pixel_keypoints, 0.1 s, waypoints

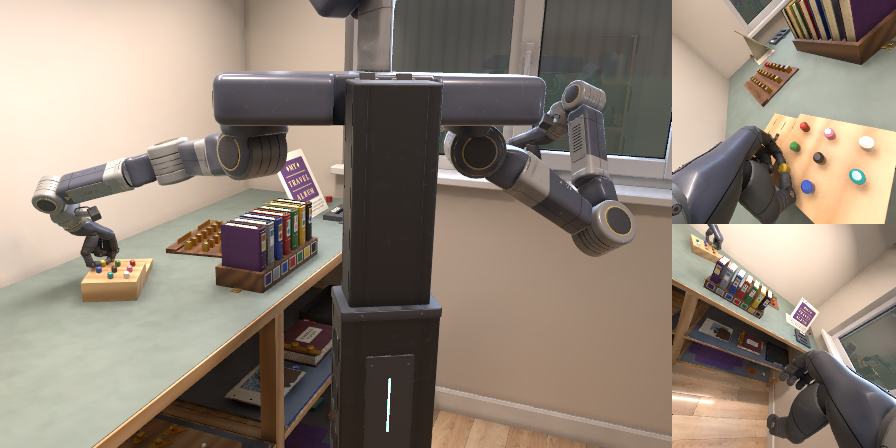R 430 -108 1487, -4 91 40, -72 -30 62, 50, tips 15 14 124, 21 79 125, 4 79 125, -13 80 122, -27 82 109. L -580 107 1559, -1 96 27, -45 24 -86, 2, tips 18 -34 106, 19 -58 108, 7 -44 67, -10 -40 59, -21 -40 53. Base. Camera 590, 2 -96 -28

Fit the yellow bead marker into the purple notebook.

R687357500693437499665424501t500500500i500501500m500500500r500500500l500500500 L263492499265563501269560497t500495498i501506497m500500498r500499498l500499499 B500500500
